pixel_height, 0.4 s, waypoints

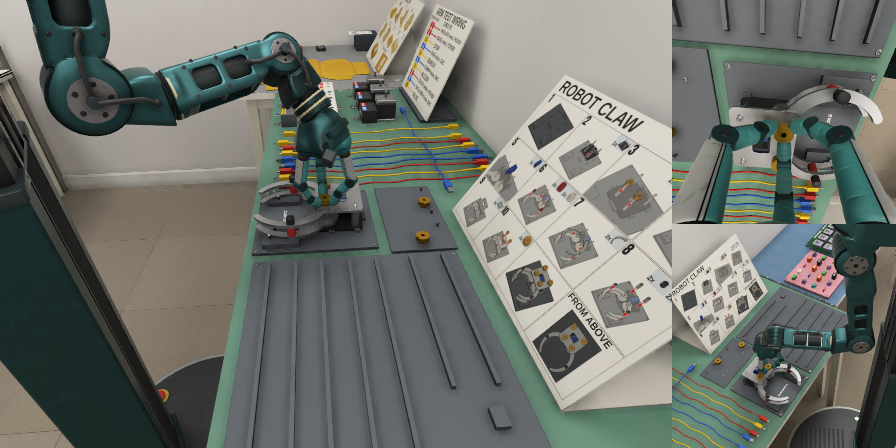R -29 380 615, 0 100 0, -93 0 37, 19, tips 0 -17 151, 15 9 152, -17 10 153. Base. Camera 446, -1 58 81, 100 2 0

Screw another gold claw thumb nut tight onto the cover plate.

R324195068500500500506t500497500i503502500m497502499 B500500500
